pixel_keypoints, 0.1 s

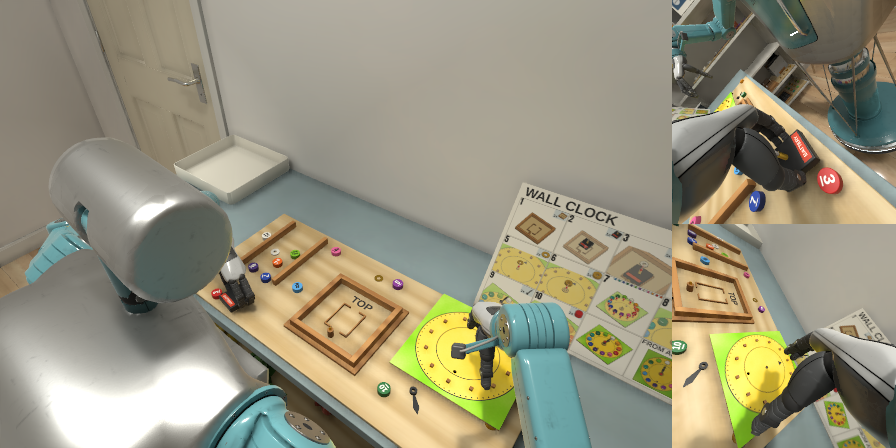R 248 219 753, 4 78 62, 9 -63 78, 96, tips 15 -12 123, 21 106 124, 4 106 125. L -235 166 1031, 4 78 63, -65 -46 61, 51, tips 15 -13 124, 21 -79 125, 4 -79 125. Base. Camera 801, -4 -78 -62

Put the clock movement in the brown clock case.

R654619500i500500500m500500500 L395541486399588483411608491t501483498i500510498m500506499
